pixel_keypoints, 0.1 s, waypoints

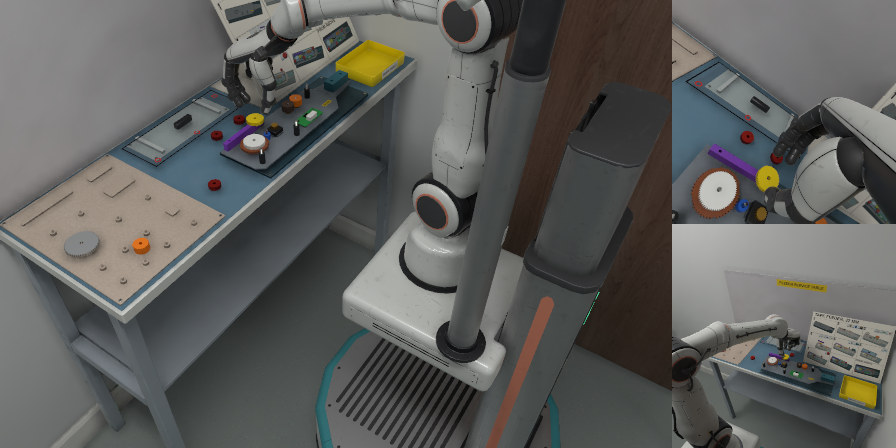R -188 -276 1390, 0 71 71, -82 -40 40, 45, tips 21 34 176, 34 100 178, 9 99 178, -14 57 93, -31 56 84. Base. Camera 872, 0 -71 -70

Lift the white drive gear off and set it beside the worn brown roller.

R411243497429322496404307498t500499500i500500500m500500500r500500499l501499501 B500500500
